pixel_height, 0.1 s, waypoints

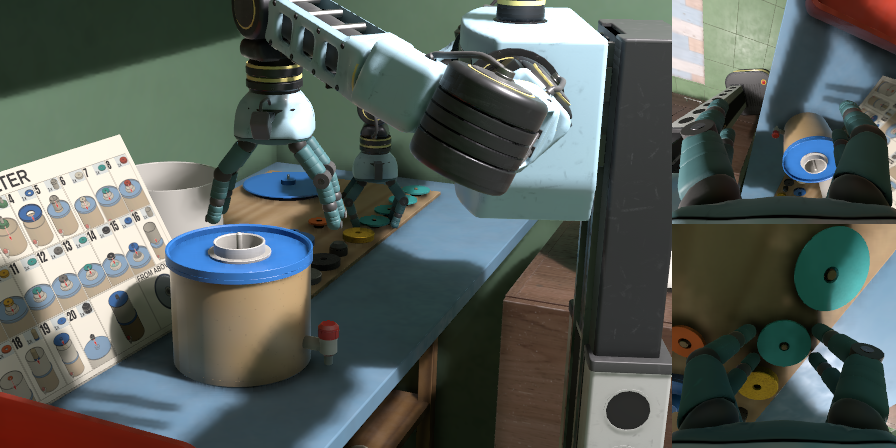R 78 616 1907, 0 100 0, 100 0 9, 57, tips 18 -37 131, 19 37 131, -19 37 131, -19 -37 131. L -63 343 1092, 0 100 0, -99 0 13, 112, tips 18 66 131, 19 -66 131, -19 -66 131, -19 66 131. Base. Camera 640, 0 31 95, 100 -1 0

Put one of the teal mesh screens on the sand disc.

R373218023500499500489t500505500i500495500m500495500r500505500 L276209297500501500500i500500500m500500500r500500500 B500500500
